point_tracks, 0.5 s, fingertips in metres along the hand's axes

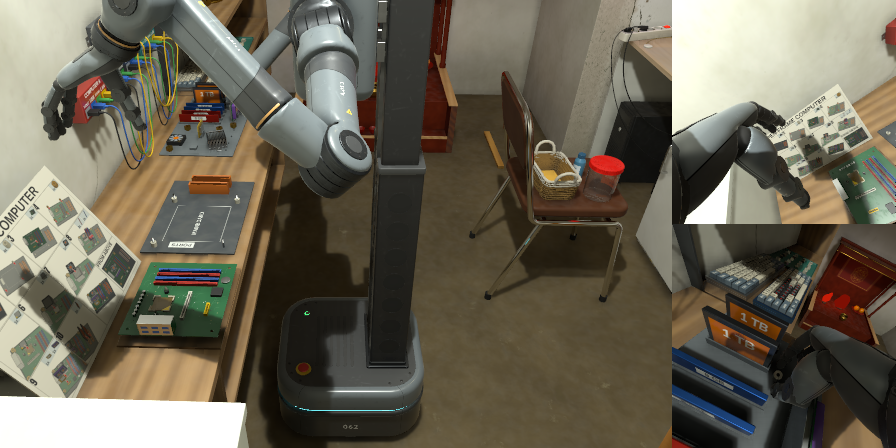R -376 -430 2001, -25 82 52, 4 -52 85, 12, tips 17 26 124, 25 66 124, 6 44 75, -13 40 66. L -367 -157 882, 0 80 60, 100 0 -1, 96, tips 17 13 122, 29 -106 123, 6 -107 125, -18 -107 121. Base. Camera 872, 0 -80 -60
0: (234.4, 69.3, 1.939)
1: (228.0, 103.3, 1.988)
2: (229.8, 100.2, 2.015)
3 thumb: (0.017, 0.026, 0.124)
4 index: (0.025, 0.066, 0.124)
5 middle: (0.006, 0.044, 0.075)
6 ring: (-0.013, 0.040, 0.066)
10: (78.5, 46.1, 0.810)
11: (136.7, 122.1, 0.881)
12: (62.6, 122.1, 0.882)
13 thumb: (0.017, 0.013, 0.122)
14 index: (0.029, -0.106, 0.123)
15 middle: (0.006, -0.107, 0.125)
16 ring: (-0.018, -0.107, 0.121)
base: (0.000, 0.000, 0.000)

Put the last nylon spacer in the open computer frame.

0: (234.3, 70.4, 1.941)
1: (228.3, 104.1, 1.992)
2: (229.7, 101.7, 2.013)
3 thumb: (0.017, 0.031, 0.124)
4 index: (0.025, 0.061, 0.125)
10: (78.0, 45.8, 0.811)
11: (136.3, 121.7, 0.882)
12: (62.2, 121.8, 0.883)
